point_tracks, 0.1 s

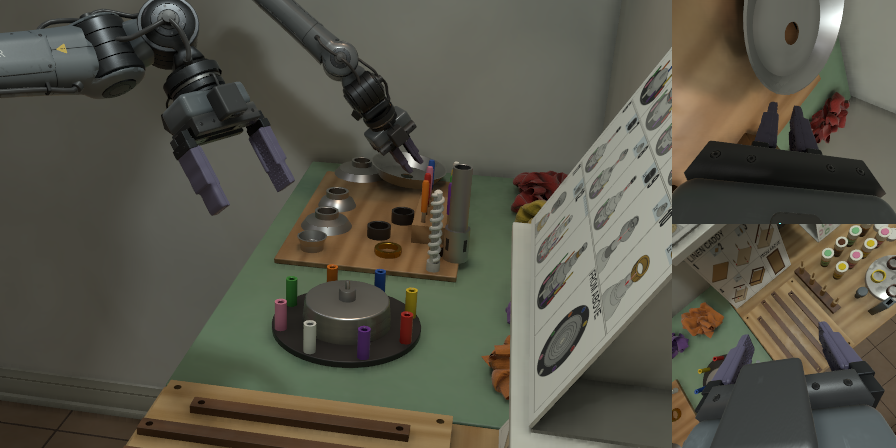R -98 -40 1016, 47 88 -8, -65 28 -70, 94. L 164 -134 1927, 52 65 55, 75 -66 7, 20. Camera 1561, 2 -92 -39
0: (201.4, 97.5, 1.026)
1: (283.6, 176.1, 1.056)
2: (211.8, 201.5, 0.976)
10: (383.6, 121.6, 1.861)
11: (417.3, 155.2, 1.929)
12: (403.7, 167.2, 1.926)

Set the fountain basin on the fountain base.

10: (379.2, 120.0, 1.859)
11: (408.6, 152.5, 1.938)
12: (395.9, 164.8, 1.931)
